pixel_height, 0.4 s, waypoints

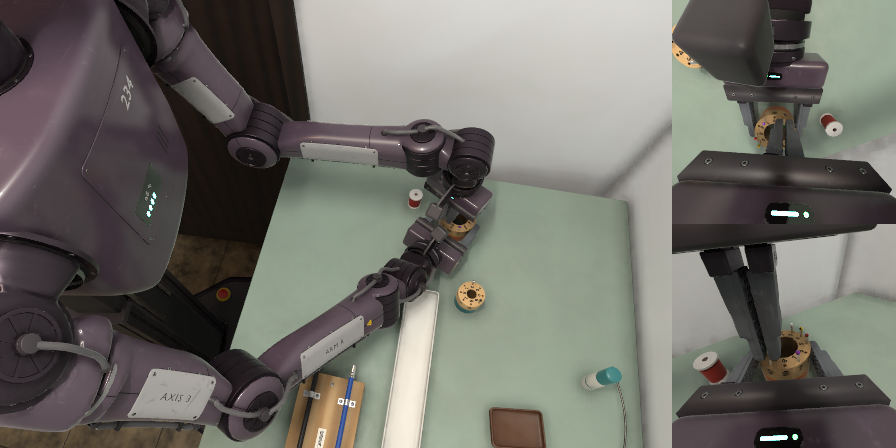R 214 863 441, 61 30 73, 76 0 -64, 69. L 187 821 431, 0 100 1, -73 0 68, 3. Base. Camera 896, -4 89 45, 100 4 0

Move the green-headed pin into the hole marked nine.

R457219032499500500490 L447215071500500500497 B500500500
